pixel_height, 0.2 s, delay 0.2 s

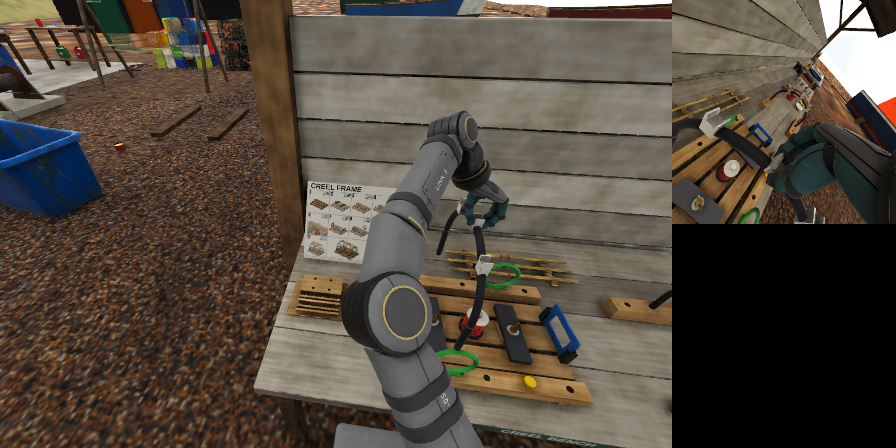R 299 372 444, 0 100 1, 99 0 -13, 13, tips 13 27 104, 20 52 105, 6 52 105. Base. Camera 815, 0 65 76, 100 0 0

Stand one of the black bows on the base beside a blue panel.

R428239375499500500488t503521492i498490496m499489495 B500500500
